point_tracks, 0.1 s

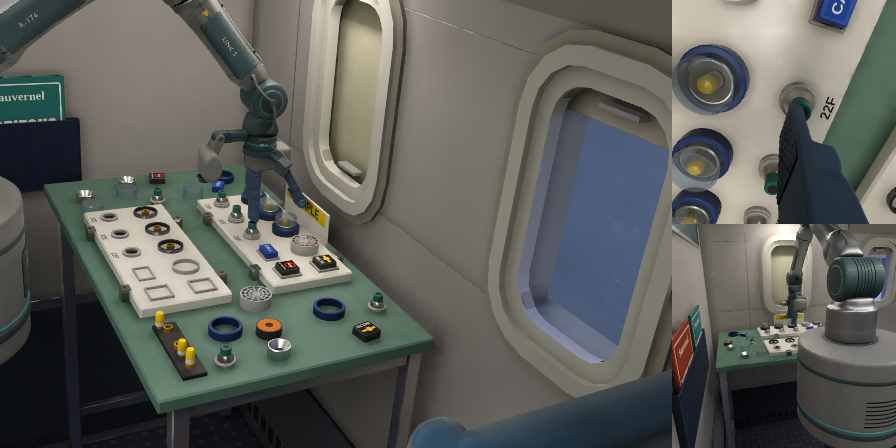R -164 -21 1680, -10 91 41, -88 12 -47, 90. Base. Camera 755, 9 -91 -41
0: (258.8, 158.2, 1.630)
1: (279.6, 210.0, 1.705)
2: (230.3, 215.9, 1.654)
base: (0.000, 0.000, 0.000)

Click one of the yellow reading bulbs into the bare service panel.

0: (257.6, 167.2, 1.638)
1: (278.3, 218.4, 1.712)
2: (229.2, 224.5, 1.661)
